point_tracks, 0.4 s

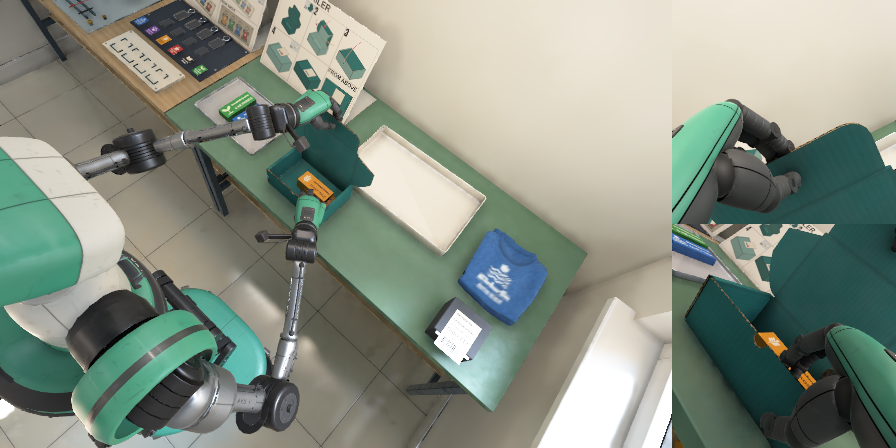R -90 -44 1037, -5 -2 100, 16 -99 -1, 37, tips 15 21 125, 23 73 125, 6 73 125, -10 40 66, -22 39 60. L -5 -262 918, 42 13 90, -62 77 18, 0, tips 15 -37 124, 23 -53 125, 7 -50 125, -10 -40 63, -21 -39 56. Base. Camera 974, 11 -43 -89
0: (302.5, 206.9, 0.917)
1: (302.4, 217.7, 1.037)
2: (305.6, 198.3, 1.036)
3: (0.015, 0.021, 0.125)
4: (0.023, 0.073, 0.125)
5: (0.006, 0.073, 0.125)
6: (-0.010, 0.040, 0.066)
7: (-0.022, 0.039, 0.060)
10: (310.6, 100.3, 0.811)
11: (330.8, 124.1, 0.920)
12: (335.6, 117.8, 0.917)
13: (0.015, -0.037, 0.124)
14: (0.023, -0.053, 0.125)
15: (0.007, -0.050, 0.125)
16: (-0.010, -0.040, 0.063)
17: (-0.021, -0.039, 0.056)
base: (0.000, 0.000, 0.000)

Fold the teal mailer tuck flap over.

0: (302.4, 206.9, 0.916)
1: (302.3, 217.8, 1.037)
2: (305.5, 198.2, 1.036)
4: (0.023, 0.072, 0.125)
5: (0.006, 0.072, 0.125)
7: (-0.021, 0.039, 0.059)
10: (297.5, 117.3, 0.817)
11: (325.4, 130.4, 0.921)
12: (329.6, 123.8, 0.913)
13: (0.018, -0.060, 0.115)
14: (0.022, -0.046, 0.121)
15: (0.005, -0.038, 0.118)
16: (-0.010, -0.040, 0.059)
17: (-0.021, -0.040, 0.054)
